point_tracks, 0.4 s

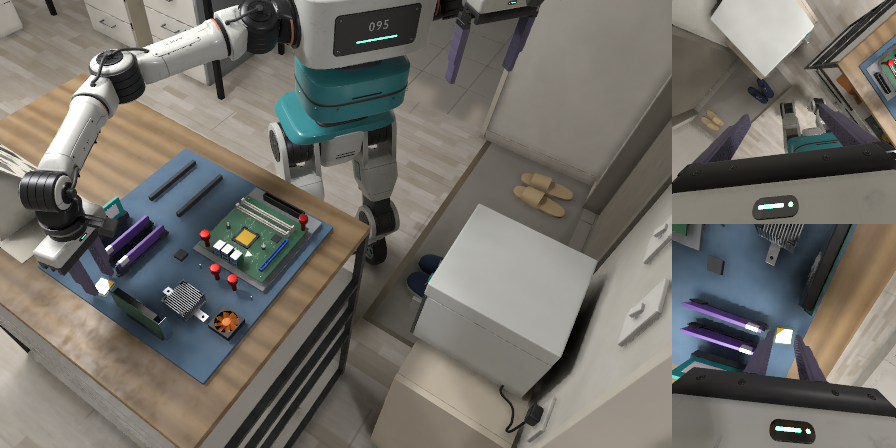R -470 110 985, -6 62 78, -34 72 -60, 38. L 293 -313 1007, -6 62 78, -92 26 -28, 128. Base. Camera 903, 6 -62 -78
0: (76.5, 242.5, 0.891)
1: (106.7, 267.0, 1.002)
2: (88.2, 290.2, 0.967)
10: (498.2, 11.8, 0.913)
11: (448.0, 74.9, 0.987)
12: (509.7, 61.9, 1.028)
base: (0.000, 0.000, 0.000)

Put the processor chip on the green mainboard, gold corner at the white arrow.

0: (79.6, 247.2, 0.902)
1: (109.1, 270.9, 1.013)
2: (90.9, 294.0, 0.978)
10: (498.2, 11.8, 0.913)
11: (448.1, 74.9, 0.987)
12: (509.7, 61.9, 1.028)
